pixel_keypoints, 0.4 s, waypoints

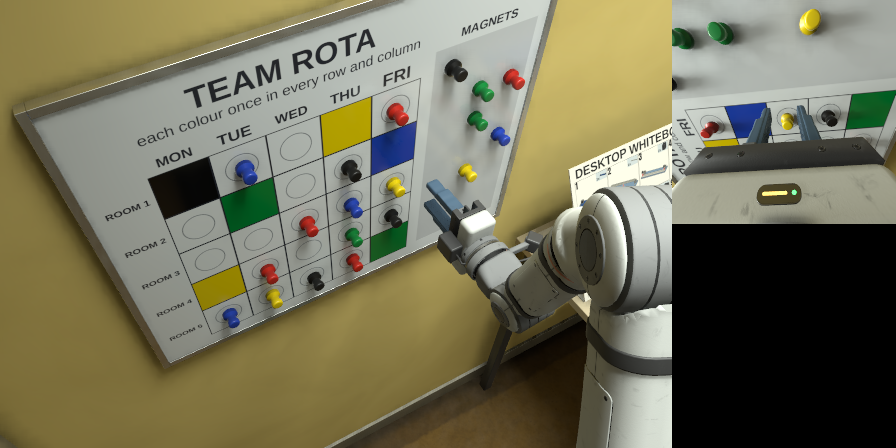R 158 -43 965, -46 -68 58, 3 64 77, 36. Camera 1880, -4 -63 -78

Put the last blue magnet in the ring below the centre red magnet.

R724467537679379537674412532
